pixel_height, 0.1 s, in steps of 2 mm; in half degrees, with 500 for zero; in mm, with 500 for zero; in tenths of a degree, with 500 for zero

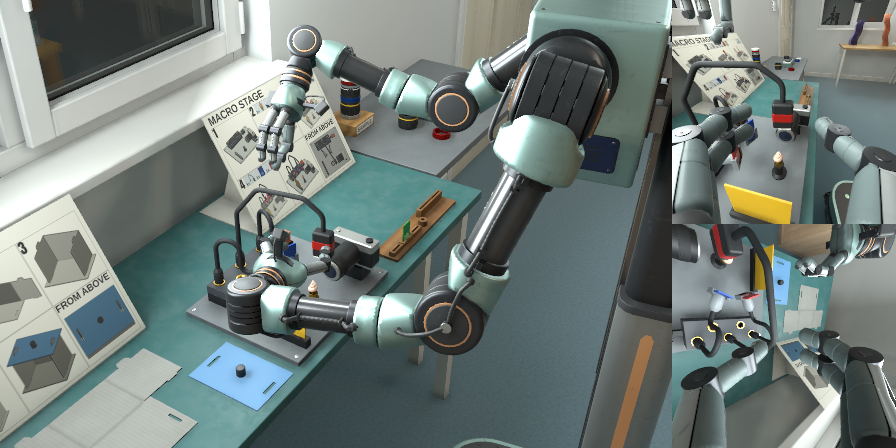R -123 719 1329, -27 71 -65, -26 -70 -66, 31, tips 0 -25 145, 12 22 147, -12 23 147. L -59 802 1149, 32 18 93, 94 5 -33, 62, tips 0 40 145, 12 -39 146, -12 -39 147. Base. Camera 1744, 0 55 84, 100 0 0

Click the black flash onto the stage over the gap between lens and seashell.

R276137529500500500501t500500500i500500500m500500500 L302246471500500500501t500500500i500500500m500500500 B500500500
